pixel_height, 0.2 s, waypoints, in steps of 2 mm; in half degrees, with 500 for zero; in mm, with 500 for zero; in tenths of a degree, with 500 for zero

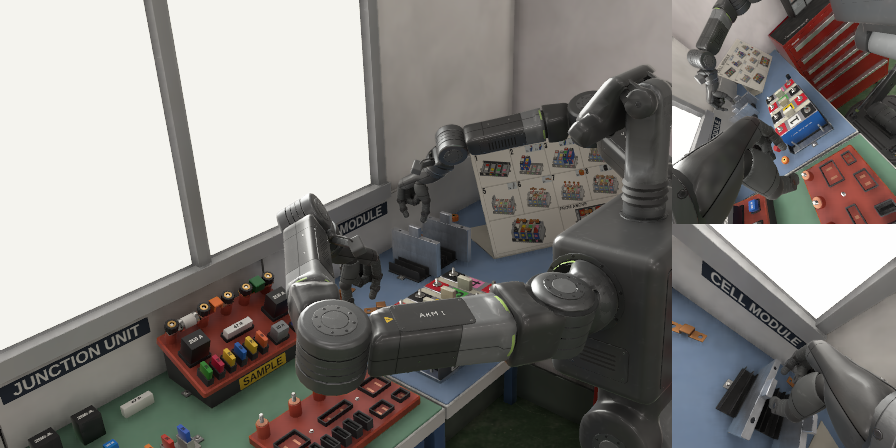R 136 723 1606, 0 100 0, -70 0 71, 23, tips 15 20 125, 15 73 126, 7 44 74, -10 40 66, -22 39 60. L -5 672 1136, 0 100 0, -71 0 -70, 24, tips 15 -19 124, 15 -74 126, 6 -43 74, -10 -40 66, -22 -39 59. Base. Camera 1724, -3 41 91, 100 8 0

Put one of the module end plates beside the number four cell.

R414223488500500500504t500497500i499503500m500500500r500500500l500501500 L361298526499500500501t500501500i500500500m500500500r500501499l500500500 B500500500
